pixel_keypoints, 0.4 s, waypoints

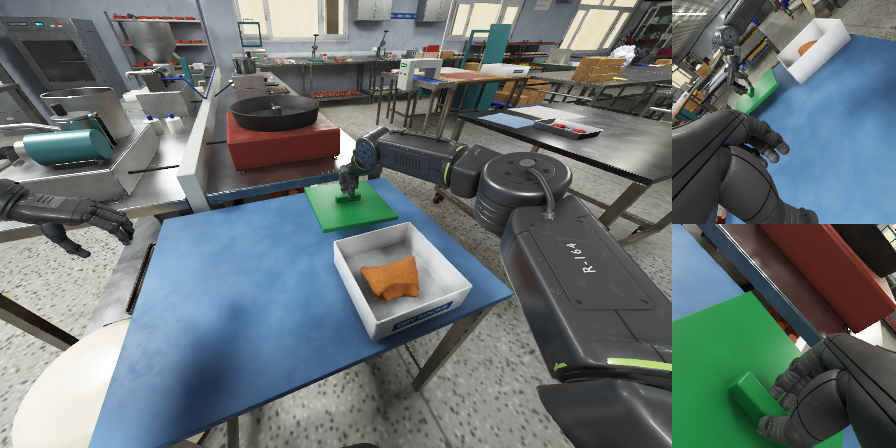R 34 -96 690, 0 77 64, -46 -57 68, 14, tips 13 19 104, 18 46 105, 3 45 105, -11 43 103, -23 43 92. L -426 40 413, 13 72 68, -91 35 -20, 55, tips 13 -5 105, 18 -73 105, 3 -73 105, -11 -73 102, -23 -75 92. Base. Camera 1259, 0 -77 -64

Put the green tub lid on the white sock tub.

R523390367523456388518451377t501520495i499487495m501494498r501496498l500498500 L203451501245543499294518502t500500500i500499500m500500500l500500500 B500500500
